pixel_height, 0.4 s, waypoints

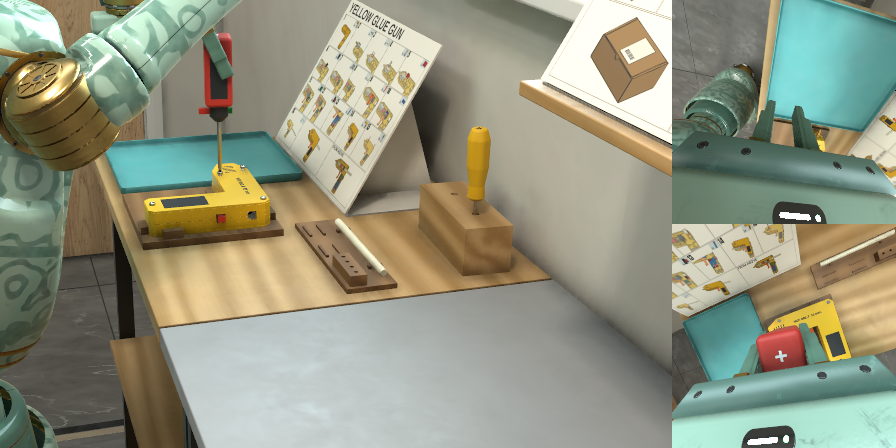R -164 387 1652, 40 92 7, 15 1 -99, 42. L -336 456 1795, 0 100 0, 96 0 29, 25. Base. Camera 616, 1 36 93, 100 -2 0

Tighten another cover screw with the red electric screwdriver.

R223068224500500501490 L129084160 B500500500
